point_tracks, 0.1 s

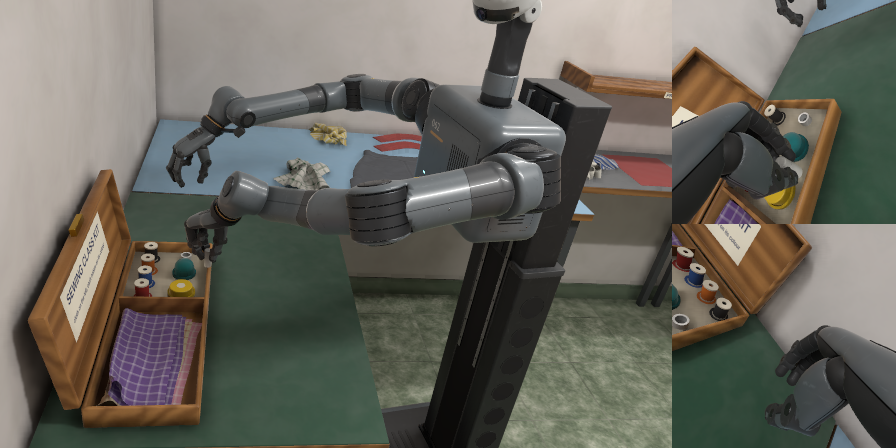R -376 -116 1526, -12 86 49, -87 14 -47, 34, tips 17 22 124, 26 72 125, 6 72 125, -13 40 67. L -281 65 1300, -12 87 48, 83 35 -43, 7, tips 16 -35 124, 25 -59 125, 6 -58 125, -14 -43 56. Camera 1625, 12 -87 -48
0: (189.8, 134.8, 1.467)
1: (199.9, 177.1, 1.539)
2: (179.3, 179.3, 1.514)
3: (0.017, 0.022, 0.124)
4: (0.026, 0.072, 0.125)
5: (0.006, 0.072, 0.125)
6: (-0.013, 0.040, 0.067)
10: (208.6, 204.1, 1.243)
11: (212.4, 254.6, 1.294)
12: (203.3, 250.0, 1.306)
13: (0.016, -0.035, 0.124)
14: (0.025, -0.059, 0.125)
15: (0.006, -0.058, 0.125)
16: (-0.014, -0.043, 0.056)

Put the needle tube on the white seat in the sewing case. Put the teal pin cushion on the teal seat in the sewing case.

0: (189.7, 133.1, 1.475)
1: (199.8, 175.2, 1.547)
2: (179.3, 177.4, 1.522)
10: (203.0, 197.6, 1.261)
11: (205.2, 246.9, 1.315)
12: (198.6, 243.6, 1.323)
13: (0.019, -0.048, 0.121)
14: (0.024, -0.049, 0.122)
15: (0.006, -0.055, 0.123)
16: (-0.013, -0.042, 0.056)
